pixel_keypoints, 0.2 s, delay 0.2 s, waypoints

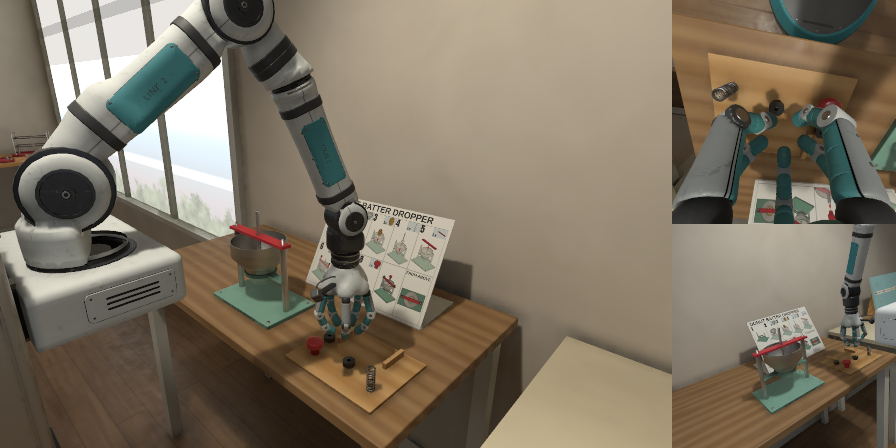R 19 223 909, 0 95 32, -2 -32 95, 36, tips 0 -26 146, 27 -9 146, 15 21 146, -15 21 146, -28 -9 146. Base. Camera 609, -1 -95 -32

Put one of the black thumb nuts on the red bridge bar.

R512595499512682495511657502t500498501i500500501m502502501r498502501l501500500 B501500500
